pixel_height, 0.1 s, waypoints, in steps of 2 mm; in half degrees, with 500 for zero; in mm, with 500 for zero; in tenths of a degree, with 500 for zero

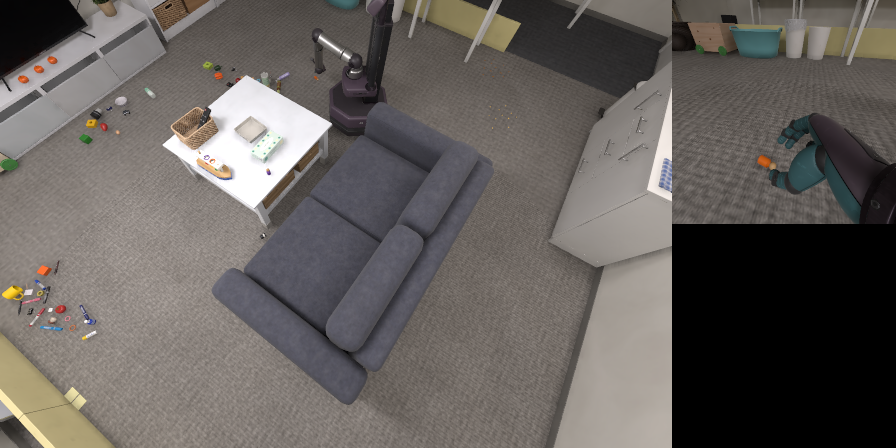R -126 1908 2448, -42 81 42, 62 -8 78, 41, tips 15 19 124, 24 75 126, 6 75 126, -10 40 66, -21 39 59. Base. Camera 2080, 3 92 40, 100 -3 0

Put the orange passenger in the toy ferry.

R319074046497512506501t500500500r500500500l501500500 B500500500
